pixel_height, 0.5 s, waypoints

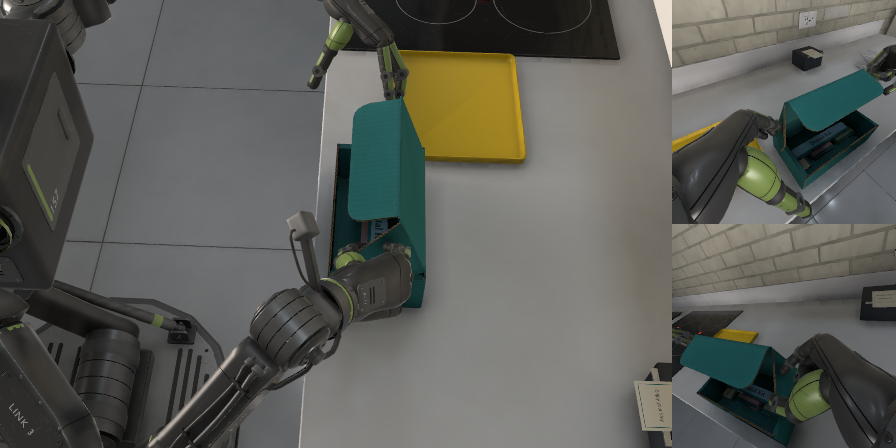R 47 865 584, -7 62 78, 100 1 8, 17, tips 15 24 124, 15 69 125, 6 44 75, -10 40 66, -21 39 60. L 29 866 861, -18 82 -54, -95 -1 31, 96, tips 15 12 123, 20 -106 124, 4 -106 126, -13 -107 122, -28 -104 102. Base. Camera 1023, 0 81 59, 100 0 0

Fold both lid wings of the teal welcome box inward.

R361241149500500494499t500500501i500500500m500500500r500500501l500501500 L343104146500500494500t500500501i501501500m500500500r500500500l500500500 B500500500
